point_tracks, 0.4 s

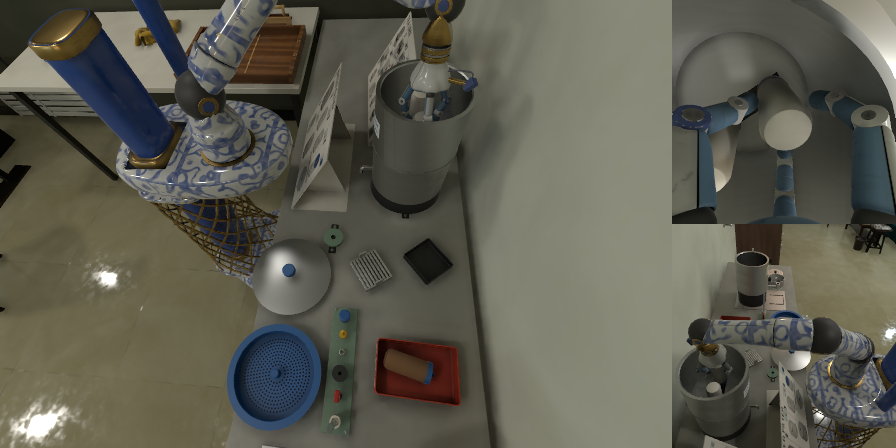R 217 -255 753, 4 66 75, -92 32 -23, 55, tips 0 -36 146, 32 17 148, -29 18 146. Camera 1593, -7 -48 -87
0: (430.5, 72.0, 0.663)
1: (433.8, 118.0, 0.762)
2: (408.3, 125.3, 0.744)
3: (0.000, -0.036, 0.146)
4: (0.032, 0.017, 0.148)
5: (-0.029, 0.018, 0.146)

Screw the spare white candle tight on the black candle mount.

0: (430.6, 71.5, 0.663)
1: (422.9, 113.3, 0.777)
2: (419.8, 129.6, 0.727)
3: (0.000, -0.038, 0.146)
4: (0.034, 0.019, 0.147)
5: (-0.032, 0.019, 0.147)
